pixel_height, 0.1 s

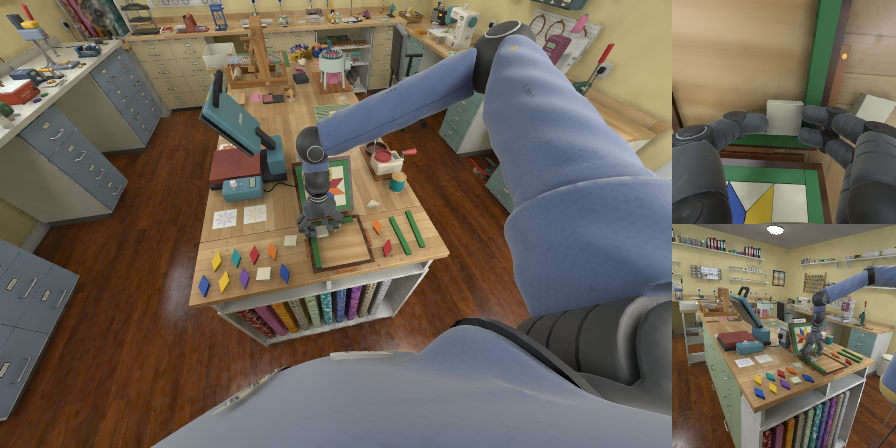R -55 687 492, 0 100 0, -98 0 -22, 36, tips 0 -30 159, 15 29 160, -15 29 160. Base. Head -12 52. Camera 713, 0 80 60, 100 0 0

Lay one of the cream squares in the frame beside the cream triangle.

R320229024500500500485t500502499i500498500m500499499 B500500500
